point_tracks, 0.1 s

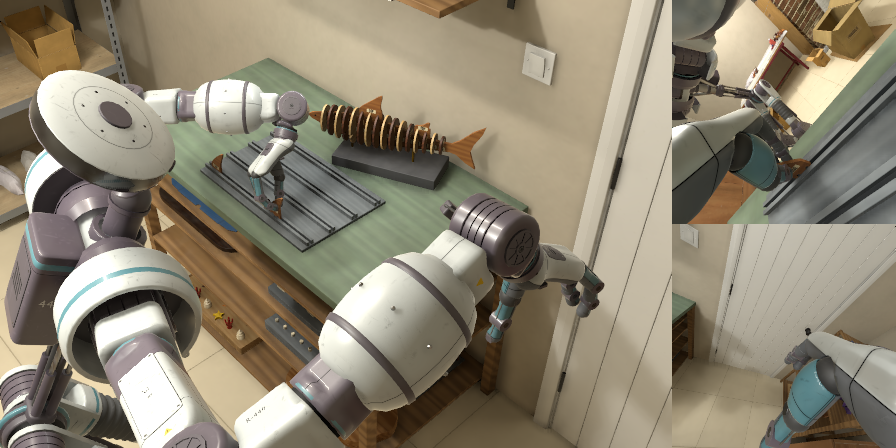R 294 134 1124, 3 76 65, 91 -29 29, 119, tips 21 -14 152, 30 130 154, 6 130 155. L -163 -59 2050, 23 91 35, 77 -39 50, 1, tips 22 -49 153, 30 -69 154, 6 -71 154. Base. Camera 1360, -3 -76 -65
0: (548.7, 254.8, 1.045)
1: (495.7, 330.4, 1.103)
2: (575.2, 299.6, 1.144)
3: (0.021, -0.014, 0.152)
4: (0.030, 0.130, 0.154)
5: (0.006, 0.130, 0.155)
10: (262.0, 158.6, 2.008)
11: (277.0, 199.4, 2.056)
12: (270.6, 202.4, 2.045)
13: (0.022, -0.049, 0.153)
14: (0.030, -0.069, 0.154)
15: (0.006, -0.071, 0.154)
base: (0.000, 0.000, 0.000)

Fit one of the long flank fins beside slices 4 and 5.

0: (548.6, 255.0, 1.045)
1: (495.5, 330.6, 1.103)
2: (575.0, 299.9, 1.144)
10: (261.8, 153.3, 1.997)
11: (276.7, 194.5, 2.044)
12: (270.6, 197.3, 2.034)
13: (0.023, -0.065, 0.147)
14: (0.030, -0.060, 0.151)
15: (0.006, -0.065, 0.152)
